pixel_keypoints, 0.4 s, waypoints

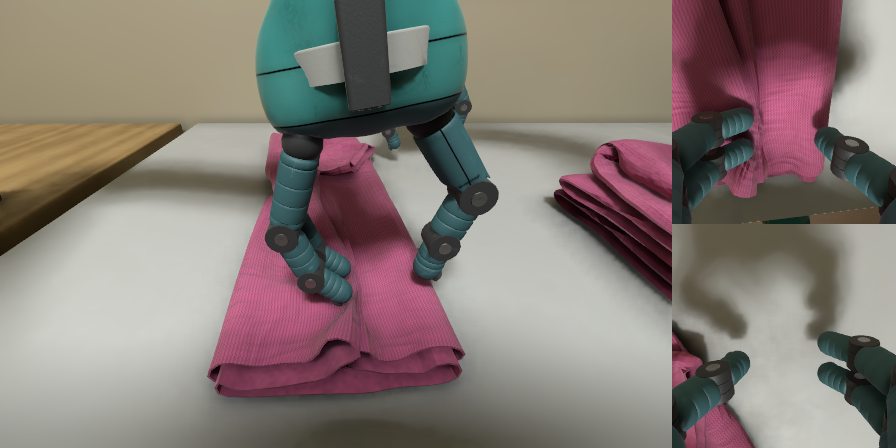R 112 -119 389, 13 79 60, 96 5 -28, 45, tips 0 -32 146, 12 30 147, -12 30 147. L 29 26 181, 17 85 50, 99 -14 -9, 40, tips 0 29 145, 12 -28 146, -12 -28 147. Base. Head 0 34. Camera 160, 0 -83 -56

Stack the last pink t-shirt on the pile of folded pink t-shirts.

R590216499559371500610369497t500500500i500500500m500501500 L538234514606546508507565510t500500500i500500500m500500500 B501500500 E500498
